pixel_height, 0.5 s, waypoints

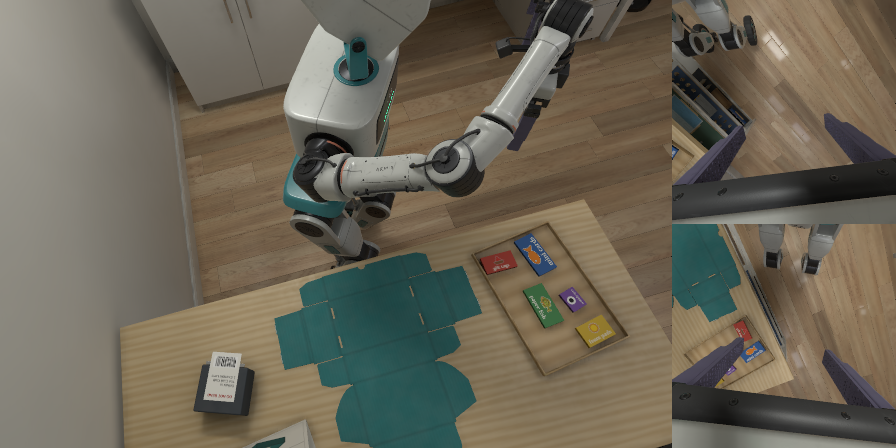R 345 778 609, 0 100 0, 29 0 96, 128. L 471 867 995, 0 100 0, 29 0 96, 128. Base. Camera 1174, -7 90 43, 100 7 0

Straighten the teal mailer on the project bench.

R517119396500500500500 L529026307 B500500332
